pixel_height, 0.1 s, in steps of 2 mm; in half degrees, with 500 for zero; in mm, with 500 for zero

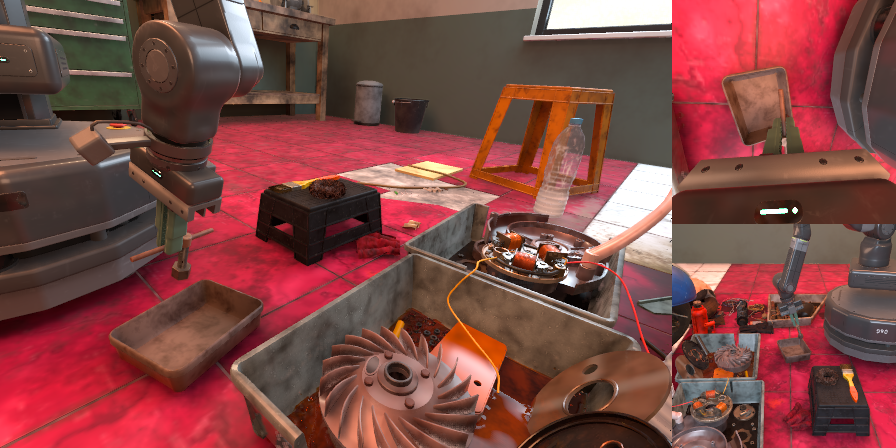R -210 209 410, -27 95 15, -81 -30 51, 6. Camera 378, 2 39 92, 100 -5 0

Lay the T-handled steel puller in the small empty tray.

R167258070503495503500
